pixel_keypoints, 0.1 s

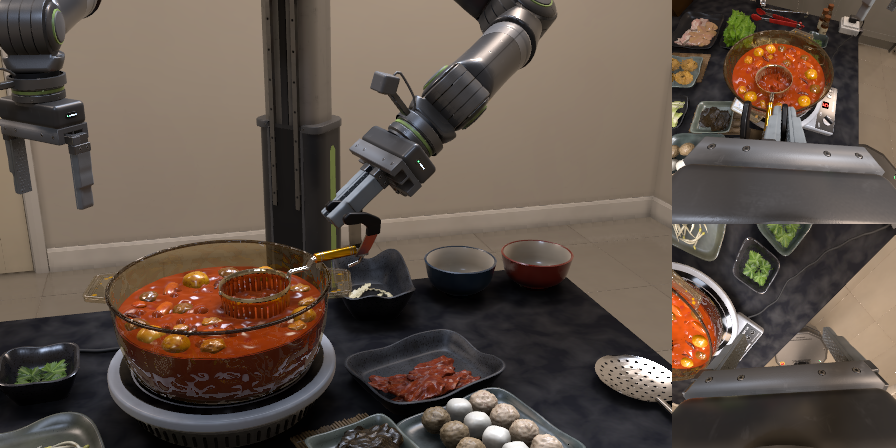R -368 -43 1043, 1 94 35, -84 -18 51, 110. L 0 -12 979, -71 70 -10, -42 -31 85, 8. Camera 546, -1 -94 -35

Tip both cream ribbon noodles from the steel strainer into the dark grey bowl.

R205313500 L569388502497486499504493506
